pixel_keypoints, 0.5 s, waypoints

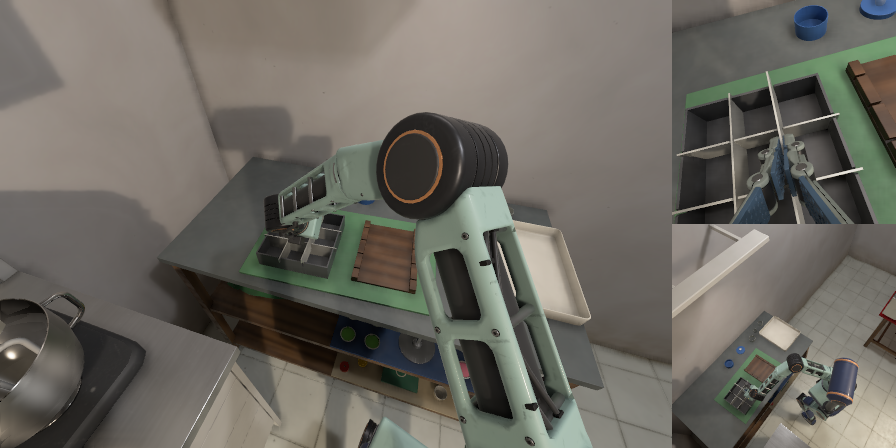R -67 20 820, 15 14 98, 97 17 -17, 2. Base. Head 33 46. Camera 684, 0 -70 -72

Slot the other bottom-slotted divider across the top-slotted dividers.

R467510525475517521479517523 B500500500 E499500
